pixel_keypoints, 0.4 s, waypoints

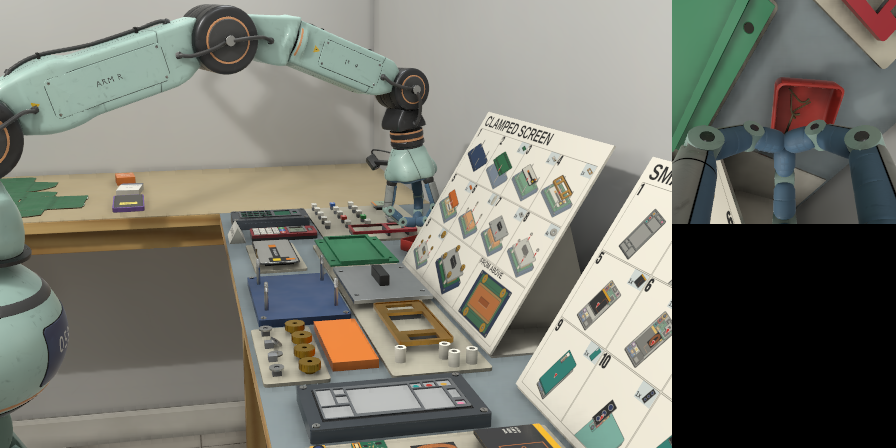R 148 3 1498, 14 95 28, 95 -21 23, 0, tips 0 -8 133, 7 4 132, -6 4 133. Base. Camera 410, -1 -97 -24

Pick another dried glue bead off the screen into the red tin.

R577423506580518506589514507t500503498i496498497m503495497 B500500500
